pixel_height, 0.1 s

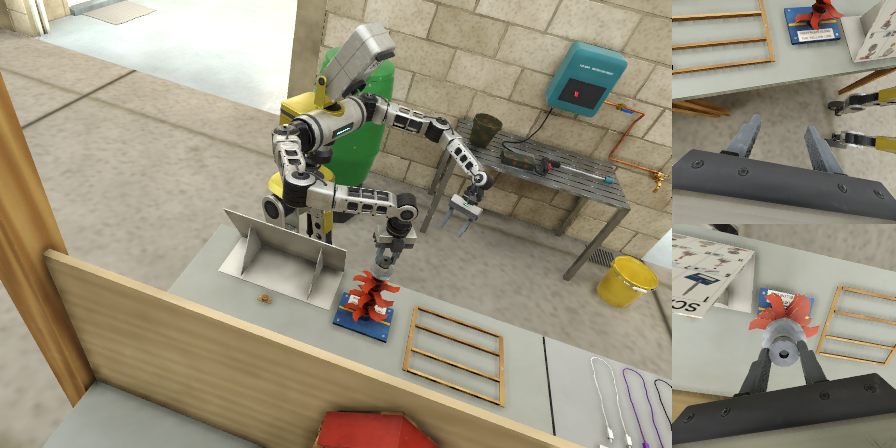R 309 869 842, 0 100 0, 99 0 12, 37. L 606 950 1116, -32 87 -38, -77 0 64, 60. Base. Camera 1169, 12 66 74, 98 -18 0

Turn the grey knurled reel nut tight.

R385259300500553500491 L450228219 B500500500
